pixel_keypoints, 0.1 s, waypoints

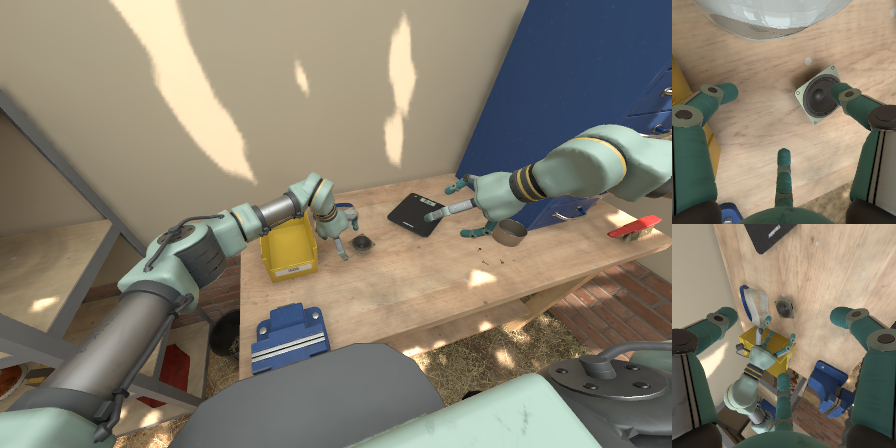R 262 -24 519, -37 25 89, -22 91 -35, 106, tips 0 -61 146, 53 30 146, -53 30 146. L 18 51 717, 27 53 81, 74 -65 17, 105, tips 0 61 147, 53 -30 147, -52 -30 147. Camera 601, 0 -72 -69

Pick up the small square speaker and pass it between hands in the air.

R668458500611447492611521504t500500500i500500500m500500500 L502487504527499505495540500t500501500i499500500m500500500
